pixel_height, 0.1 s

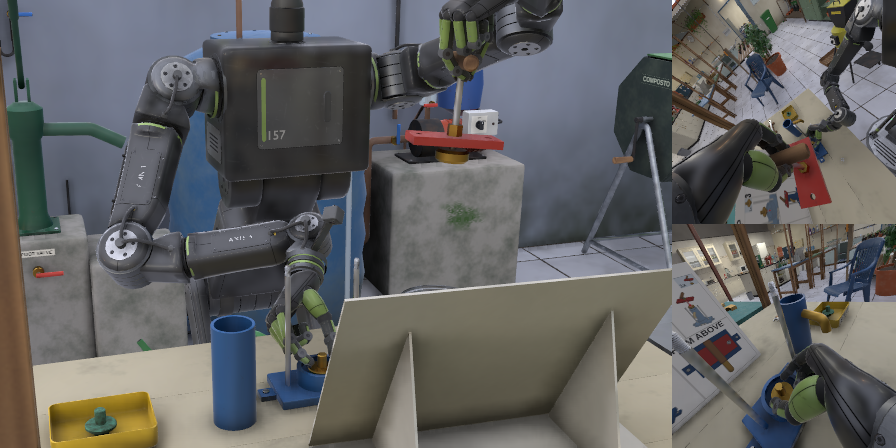R -15 559 1140, 49 63 -61, -78 0 -63, 16, tips 15 25 124, 15 69 125, 6 44 69, -10 41 62, -22 39 57. L 180 167 1223, -1 100 1, 95 0 33, 0, tips 15 -41 123, 24 -53 124, 5 -50 123, -10 -43 56, -22 -42 51. Base. Camera 612, 0 30 95, 100 -1 0

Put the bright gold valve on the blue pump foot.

R316347060500500500499t500500500i500499500m500500502r500500502l501500503 L463068449500500500500t509469483i494524487m500503499r500501500l501501501 B500500500
